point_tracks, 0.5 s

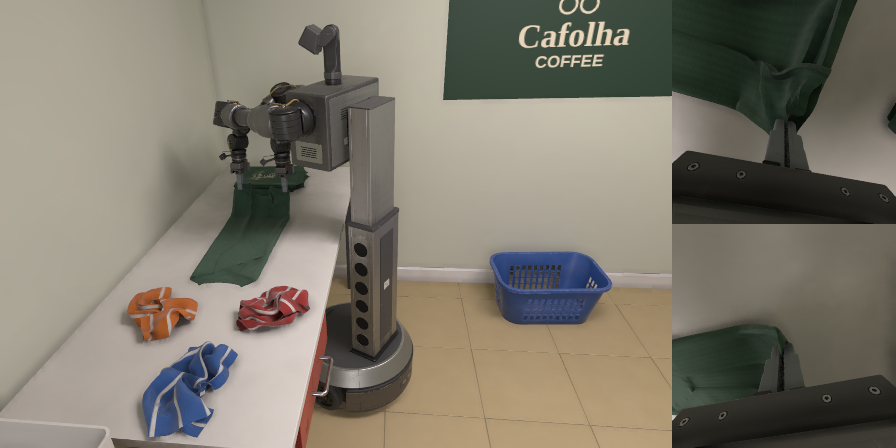R -439 -171 2130, -2 94 34, 12 -33 93, 4. L -229 -157 2083, 4 89 45, 12 -45 89, 2. Base. Camera 1723, -4 -89 -46
0: (238.0, 159.9, 2.089)
1: (238.6, 186.3, 2.119)
2: (240.2, 185.0, 2.141)
10: (281.7, 162.5, 2.030)
11: (284.6, 187.0, 2.093)
12: (283.5, 188.9, 2.073)
base: (0.000, 0.000, 0.000)

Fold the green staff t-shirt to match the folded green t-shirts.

0: (233.4, 151.0, 2.033)
1: (234.4, 178.5, 2.057)
2: (235.9, 177.6, 2.077)
10: (277.7, 153.6, 1.970)
11: (280.6, 179.9, 2.027)
12: (279.5, 181.3, 2.008)
